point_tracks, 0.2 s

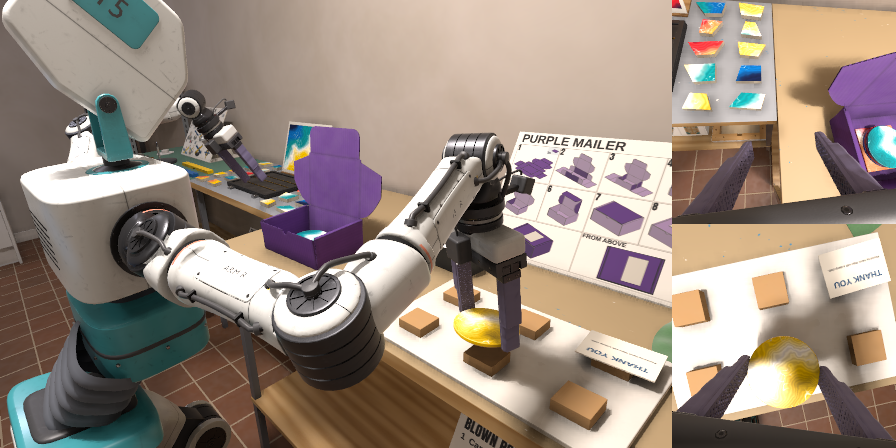R 227 148 654, 21 90 39, 31 32 -89, 93. L -243 -138 1271, 53 69 50, 65 4 -75, 84. Base. Camera 460, -8 -93 -35
0: (480.0, 251.5, 0.607)
1: (464.2, 302.9, 0.704)
2: (511.3, 342.1, 0.603)
10: (225.1, 144.0, 1.211)
11: (261.3, 175.2, 1.232)
12: (243.2, 176.7, 1.310)
base: (0.000, 0.000, 0.000)

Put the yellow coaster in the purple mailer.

0: (461.3, 222.8, 0.630)
1: (450.1, 278.1, 0.722)
2: (489.6, 308.2, 0.630)
10: (225.1, 144.1, 1.212)
11: (261.3, 175.2, 1.232)
12: (243.2, 176.7, 1.310)
